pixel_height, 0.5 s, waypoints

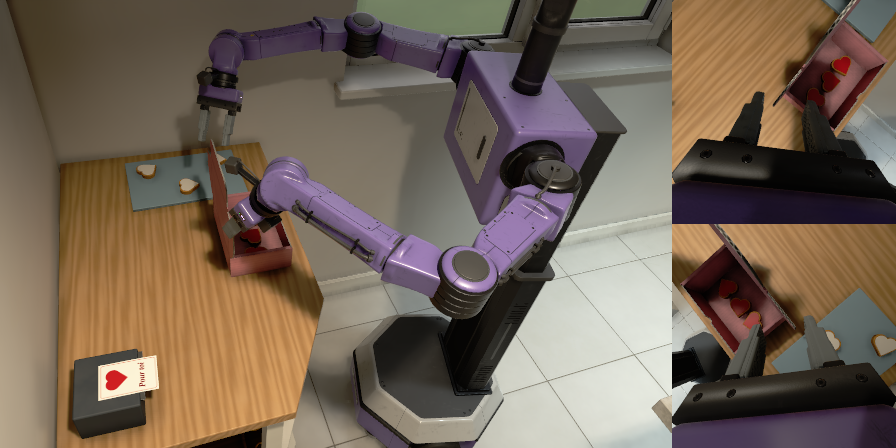R -212 761 1074, -11 84 -53, -98 -1 18, 48. L -112 761 788, -42 84 35, 65 1 76, 47. Base. Camera 971, 7 68 73, 99 -11 0

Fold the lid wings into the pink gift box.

R210157171500503499500 L232229172501498499500 B500500500
